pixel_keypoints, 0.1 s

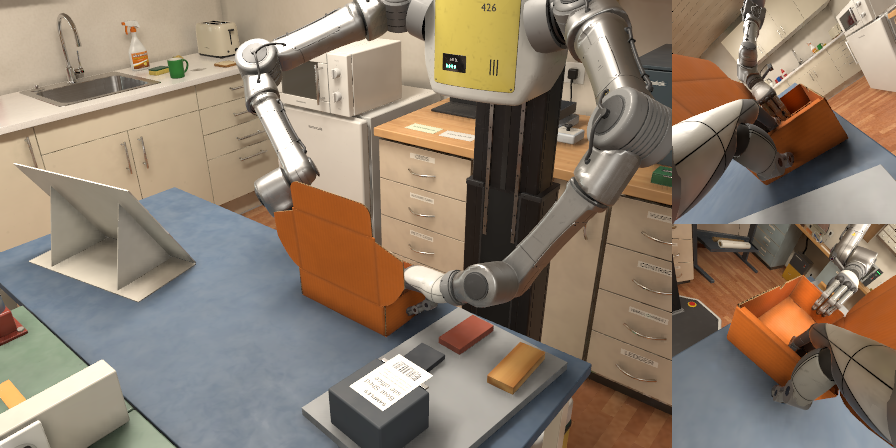R -38 125 1386, 1 88 48, 82 27 -51, 34, tips 15 29 134, 25 81 135, 7 77 136, -11 72 131. L 147 172 1233, -27 69 67, 69 63 -36, 5, tips 17 -42 132, 25 -62 135, 6 -64 135, -11 -66 130. Base. Camera 1592, -6 -89 -45

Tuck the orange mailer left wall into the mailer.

R482494493471554499497570487t498489500i500521499m500512499r500511500 L591569501573628502566619500t493476489i498515495m500505498r500507497 B500500500
